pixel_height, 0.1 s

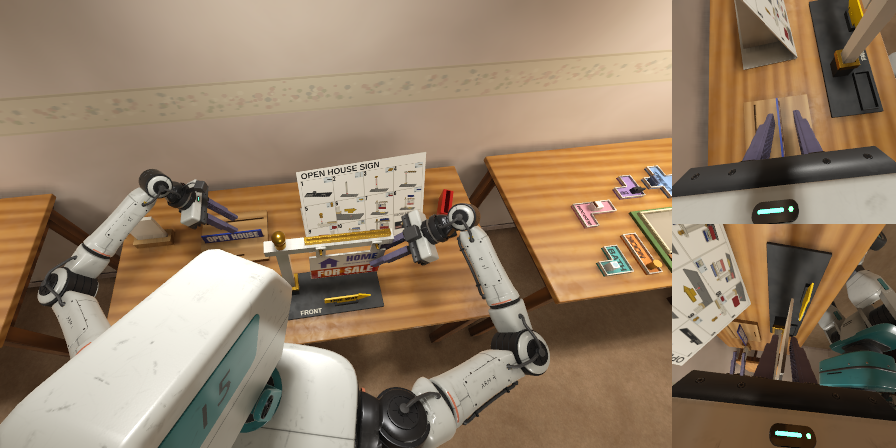R 122 785 348, -72 69 -9, 14 1 -99, 21. L -306 853 491, 49 87 7, 16 -1 -99, 35. Base. Camera 1008, 2 87 50, 100 -2 0

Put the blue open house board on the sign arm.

R375256226 L231222154 B500500500
